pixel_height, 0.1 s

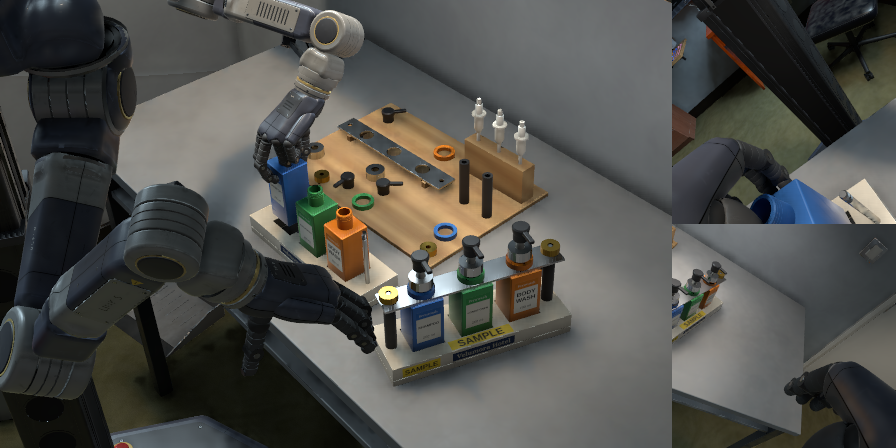R -90 776 763, 0 100 0, 92 0 38, 96, tips 15 -12 123, 21 106 124, 4 106 125, -13 107 122, -28 104 102. L -156 1007 1403, 0 100 -1, 80 0 60, 44, tips 15 -16 124, 24 -75 125, 6 -75 125, -10 -42 56, -22 -42 51. Base. Camera 1160, -5 63 78, 100 7 0

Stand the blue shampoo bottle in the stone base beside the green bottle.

R303346384 L286170145499499500485t502471493i499515497m499515496r500500501l501500500 B500500500
